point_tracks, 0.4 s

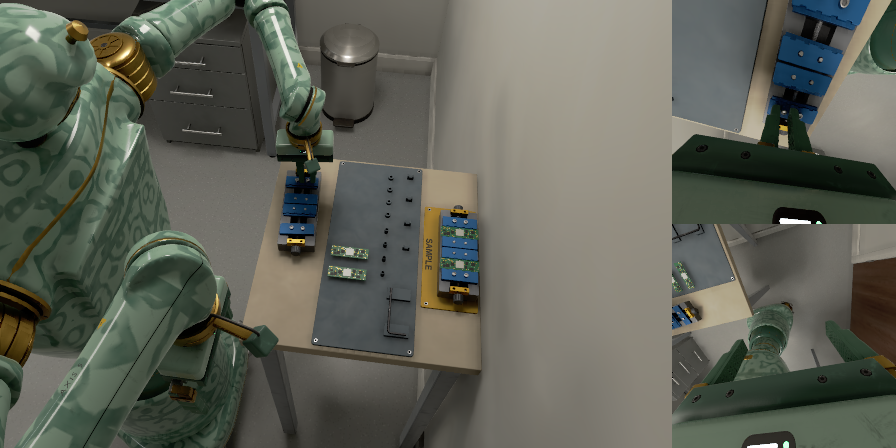R -155 166 666, -1 55 83, -13 83 -55, 110. L -61 -102 1145, 0 55 83, -100 -1 1, 12. Base. Camera 1804, 1 -55 -83
0: (189.7, 317.8, 0.566)
1: (223.4, 308.9, 0.702)
2: (196.2, 409.9, 0.631)
10: (303.7, 136.7, 1.045)
11: (299.0, 175.1, 1.145)
12: (314.0, 175.3, 1.145)
base: (0.000, 0.000, 0.000)

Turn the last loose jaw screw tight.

0: (189.7, 317.9, 0.566)
1: (223.5, 309.0, 0.702)
2: (196.2, 410.0, 0.631)
10: (303.9, 136.7, 1.045)
11: (301.3, 179.8, 1.138)
12: (311.2, 170.6, 1.152)
